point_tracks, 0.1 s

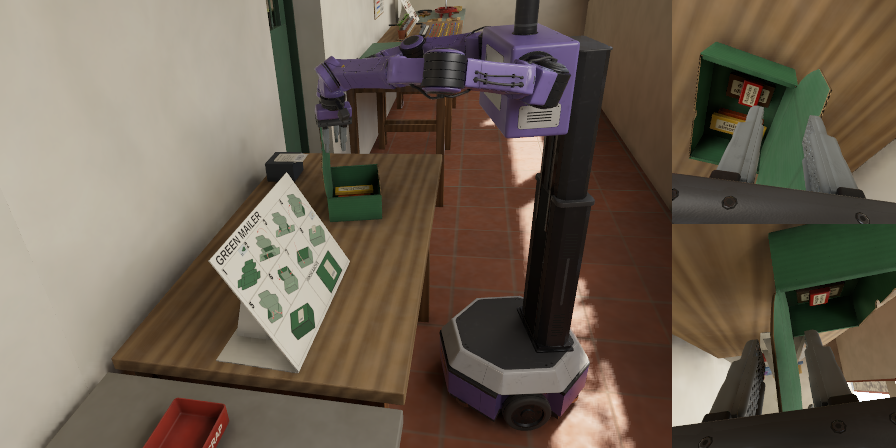R -23 -302 1824, 3 93 -36, 100 -6 -7, 36. L -3 -222 1479, 4 81 58, -99 11 -10, 36. Base. Camera 781, -8 -87 -48
0: (327.6, 108.3, 1.868)
1: (320.6, 137.9, 1.826)
2: (336.6, 136.7, 1.822)
10: (332.2, 105.4, 1.409)
11: (324.1, 146.1, 1.476)
12: (343.6, 144.2, 1.482)
base: (0.000, 0.000, 0.000)

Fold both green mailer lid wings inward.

0: (327.5, 108.4, 1.868)
1: (320.6, 137.9, 1.826)
2: (336.5, 136.8, 1.823)
10: (317.7, 107.1, 1.398)
11: (311.9, 148.2, 1.466)
12: (331.7, 146.9, 1.463)
